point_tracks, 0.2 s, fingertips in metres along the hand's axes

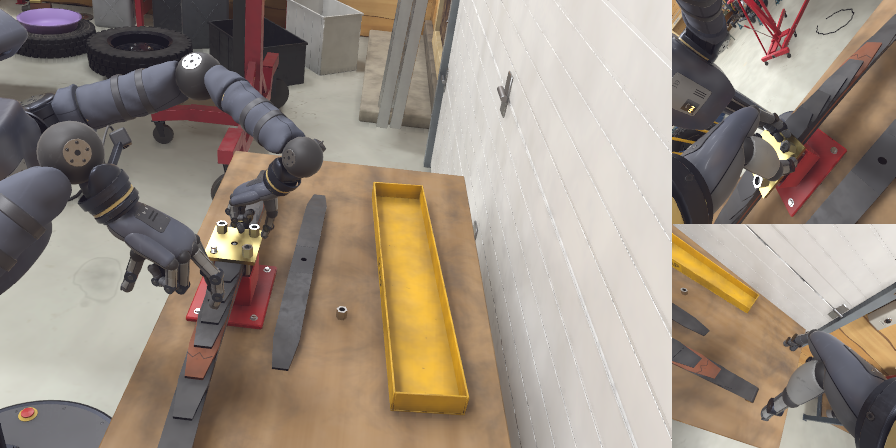R -217 87 901, -8 84 53, 99 12 -4, 96, tips 15 -12 123, 23 106 124, 6 106 125, -10 40 66, -21 39 60. L -163 9 1362, -8 84 53, 90 29 -32, 32, tips 15 -23 124, 23 -70 125, 6 -71 125, -10 -40 66, -21 -39 59. Base. Camera 892, 8 -84 -53
0: (166.2, 211.4, 0.837)
1: (127.4, 283.2, 0.904)
2: (213.8, 294.4, 0.899)
3 thumb: (0.015, -0.012, 0.123)
4 index: (0.023, 0.106, 0.124)
5 middle: (0.006, 0.106, 0.125)
6 ring: (-0.010, 0.040, 0.066)
7 little: (-0.021, 0.039, 0.060)
10: (254.2, 174.4, 1.298)
11: (264.5, 231.2, 1.354)
12: (241.8, 223.6, 1.370)
13 thumb: (0.015, -0.023, 0.124)
14 index: (0.023, -0.070, 0.125)
15 middle: (0.006, -0.071, 0.125)
16 ring: (-0.010, -0.040, 0.066)
17 little: (-0.021, -0.039, 0.059)
base: (0.000, 0.000, 0.000)

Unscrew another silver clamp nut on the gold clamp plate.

0: (166.1, 211.7, 0.837)
1: (127.3, 283.5, 0.903)
2: (213.7, 294.7, 0.899)
6 ring: (-0.010, 0.040, 0.067)
10: (254.2, 174.4, 1.298)
11: (262.7, 230.5, 1.355)
12: (243.7, 224.2, 1.369)
13 thumb: (0.015, -0.028, 0.124)
14 index: (0.023, -0.066, 0.125)
15 middle: (0.006, -0.067, 0.125)
16 ring: (-0.010, -0.040, 0.065)
